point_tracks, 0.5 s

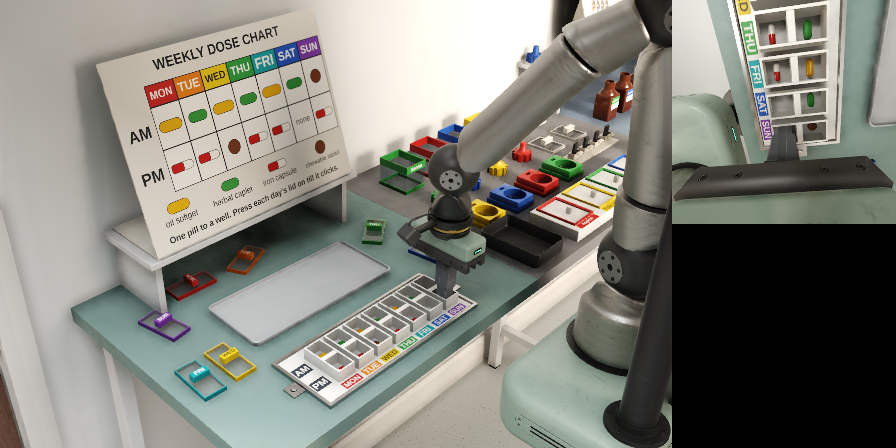R 176 112 1266, 1 86 51, -68 -37 63, 0. Base. Camera 1616, -1 -86 -51
0: (448.4, 228.6, 1.205)
1: (448.3, 294.7, 1.260)
2: (438.8, 289.5, 1.272)
base: (0.000, 0.000, 0.000)

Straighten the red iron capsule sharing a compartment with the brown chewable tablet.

0: (446.7, 227.5, 1.208)
1: (446.9, 293.4, 1.263)
2: (437.0, 288.4, 1.275)
